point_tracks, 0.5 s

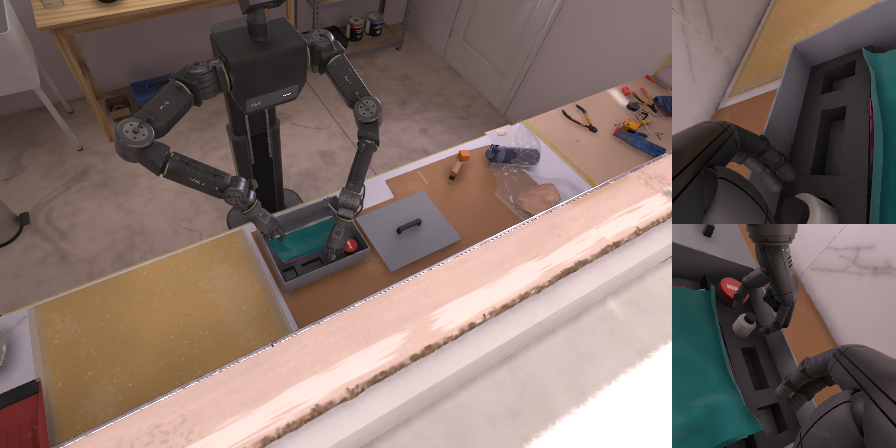R -208 30 1289, -7 56 83, 91 38 -18, 53, tips 13 7 104, 20 72 105, 5 72 105, -8 34 55, -18 32 50. L -15 91 1365, -7 56 83, 36 -76 55, 43, tips 13 -12 104, 20 -67 105, 6 -67 105, -8 -34 55, -18 -33 50. Base. Camera 1248, 7 -56 -83
0: (267.8, 210.5, 1.189)
1: (260.6, 227.9, 1.295)
2: (280.4, 236.6, 1.282)
3: (0.013, 0.007, 0.104)
4: (0.020, 0.072, 0.105)
5: (0.005, 0.072, 0.105)
6: (-0.008, 0.034, 0.055)
7: (-0.018, 0.032, 0.050)
10: (333.0, 230.4, 1.266)
11: (334.0, 242.4, 1.382)
12: (327.3, 256.9, 1.348)
13: (0.013, -0.012, 0.104)
14: (0.020, -0.067, 0.105)
15: (0.006, -0.067, 0.105)
16: (-0.008, -0.034, 0.055)
17: (-0.018, -0.033, 0.050)
base: (0.000, 0.000, 0.000)

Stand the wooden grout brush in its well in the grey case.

0: (267.9, 210.5, 1.189)
1: (260.6, 227.9, 1.295)
2: (280.4, 236.5, 1.282)
3: (0.013, 0.006, 0.104)
6: (-0.009, 0.034, 0.055)
7: (-0.017, 0.032, 0.050)
10: (339.6, 214.3, 1.230)
11: (340.1, 227.1, 1.348)
12: (333.1, 243.2, 1.311)
13: (0.013, -0.009, 0.104)
14: (0.020, -0.070, 0.105)
15: (0.006, -0.070, 0.105)
16: (-0.009, -0.034, 0.055)
